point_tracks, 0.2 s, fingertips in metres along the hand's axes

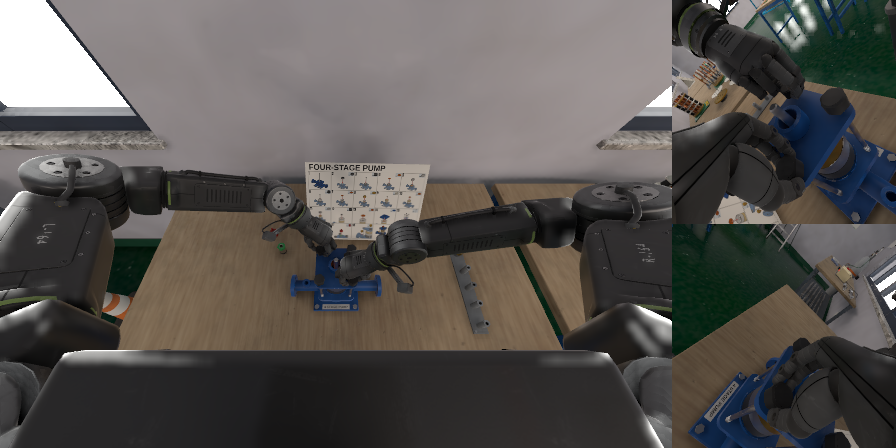R 44 145 575, 2 54 84, -100 4 -1, 21, tips 9 22 104, 20 56 105, 4 56 104, -8 33 51, -18 33 46. L -45 70 624, -1 53 85, -95 -27 16, 20, tips 15 -25 104, 21 -58 106, 4 -57 105, -8 -34 50, -18 -33 45. Base. Head 0 57. Camera 1589, 0 -54 -84
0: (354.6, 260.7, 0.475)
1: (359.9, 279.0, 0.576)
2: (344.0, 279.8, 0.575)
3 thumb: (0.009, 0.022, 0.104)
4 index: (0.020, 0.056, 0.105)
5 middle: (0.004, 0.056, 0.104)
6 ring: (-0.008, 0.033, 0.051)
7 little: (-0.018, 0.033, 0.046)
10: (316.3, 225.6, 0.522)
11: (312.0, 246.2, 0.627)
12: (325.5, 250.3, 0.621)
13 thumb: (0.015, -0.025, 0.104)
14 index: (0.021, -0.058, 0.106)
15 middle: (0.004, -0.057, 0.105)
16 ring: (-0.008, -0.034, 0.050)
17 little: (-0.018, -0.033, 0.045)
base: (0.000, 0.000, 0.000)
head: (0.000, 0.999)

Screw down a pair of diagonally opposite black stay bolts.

0: (355.5, 261.0, 0.474)
1: (356.5, 282.2, 0.571)
2: (347.8, 277.1, 0.578)
3 thumb: (0.018, 0.033, 0.102)
4 index: (0.019, 0.049, 0.103)
5 middle: (0.004, 0.052, 0.103)
6 ring: (-0.008, 0.033, 0.049)
7 little: (-0.018, 0.034, 0.044)
10: (316.4, 224.8, 0.521)
11: (316.5, 244.5, 0.627)
12: (322.0, 251.1, 0.616)
13 thumb: (0.012, -0.034, 0.101)
14 index: (0.019, -0.049, 0.103)
15 middle: (0.005, -0.049, 0.102)
16 ring: (-0.008, -0.034, 0.048)
17 little: (-0.018, -0.034, 0.043)
